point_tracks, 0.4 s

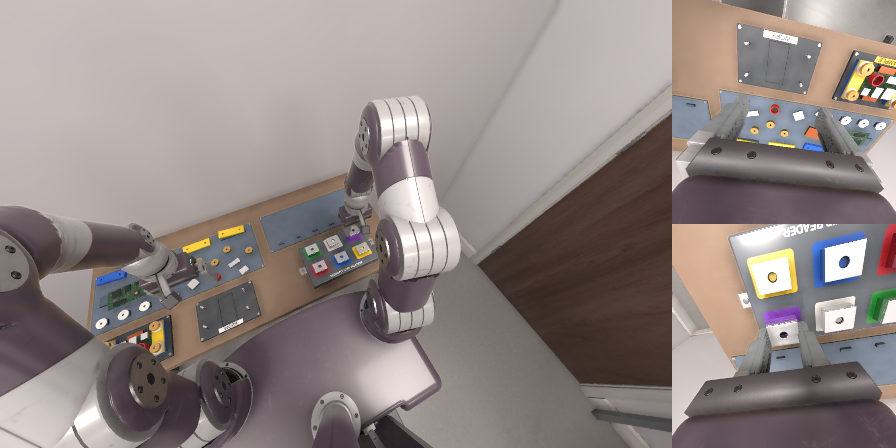R 60 17 797, 0 54 84, -90 36 -23, 39. L -366 160 588, 0 55 84, -90 36 -24, 94. Base. Camera 744, 0 -55 -84
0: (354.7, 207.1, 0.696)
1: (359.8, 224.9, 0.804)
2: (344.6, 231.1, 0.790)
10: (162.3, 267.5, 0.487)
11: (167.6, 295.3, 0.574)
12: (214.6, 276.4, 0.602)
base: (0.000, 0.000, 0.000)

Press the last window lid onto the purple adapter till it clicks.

0: (354.1, 209.8, 0.710)
1: (357.8, 227.4, 0.816)
2: (345.7, 232.5, 0.805)
10: (162.3, 267.5, 0.487)
11: (167.6, 295.3, 0.574)
12: (214.5, 276.4, 0.601)
